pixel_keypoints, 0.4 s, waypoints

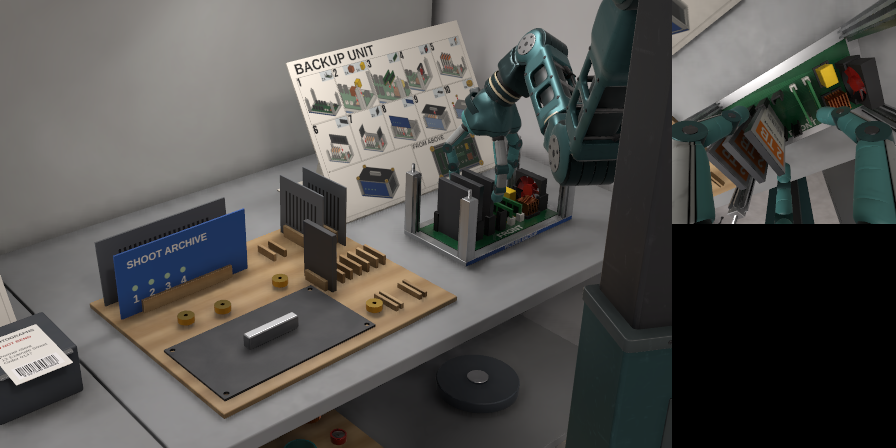R 259 -77 1696, 0 89 46, 94 16 -30, 92, tips 0 -54 152, 45 26 152, -49 28 152. Base. Camera 816, -1 -89 -46

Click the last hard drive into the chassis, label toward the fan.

R654306489615399490683413489t500498500i503502500m502499500
